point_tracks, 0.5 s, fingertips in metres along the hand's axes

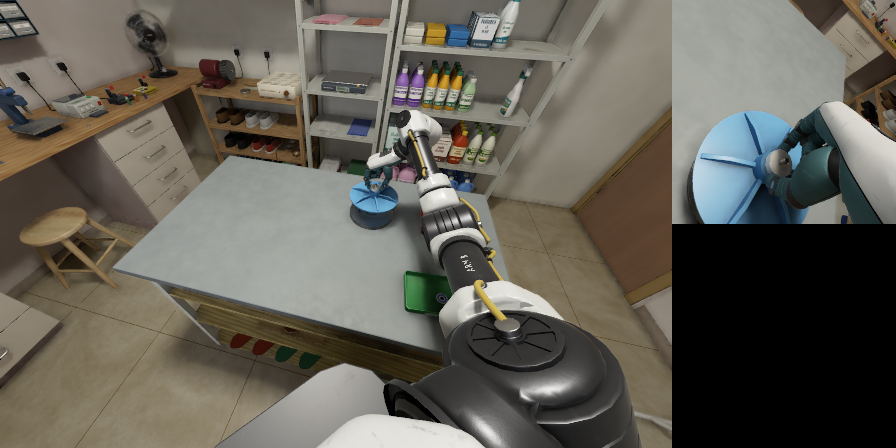R 131 -125 797, -1 69 73, -97 -20 17, 14, tips 15 27 124, 15 66 126, 6 45 63, -10 42 56, -22 42 51. Base. Head -33 45. Camera 1460, 1 -69 -73
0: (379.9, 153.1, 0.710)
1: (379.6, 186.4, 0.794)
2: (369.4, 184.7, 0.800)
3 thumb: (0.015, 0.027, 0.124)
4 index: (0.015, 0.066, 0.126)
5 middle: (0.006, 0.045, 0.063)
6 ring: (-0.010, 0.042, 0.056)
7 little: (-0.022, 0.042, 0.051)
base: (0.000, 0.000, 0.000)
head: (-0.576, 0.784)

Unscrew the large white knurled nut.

0: (379.9, 152.9, 0.710)
1: (378.8, 188.7, 0.785)
2: (370.4, 182.2, 0.809)
3 thumb: (0.016, 0.022, 0.125)
4 index: (0.015, 0.073, 0.126)
5 middle: (0.006, 0.043, 0.069)
6 ring: (-0.010, 0.041, 0.060)
7 little: (-0.021, 0.040, 0.056)
